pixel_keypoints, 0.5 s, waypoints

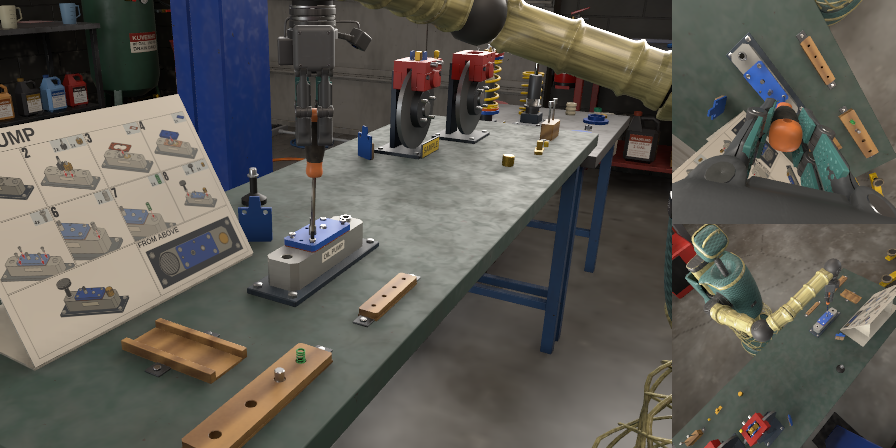R -33 -138 948, 0 94 35, 8 35 -93, 31. Camera 453, 0 -93 -36

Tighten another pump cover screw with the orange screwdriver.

R475235498488359486464365512
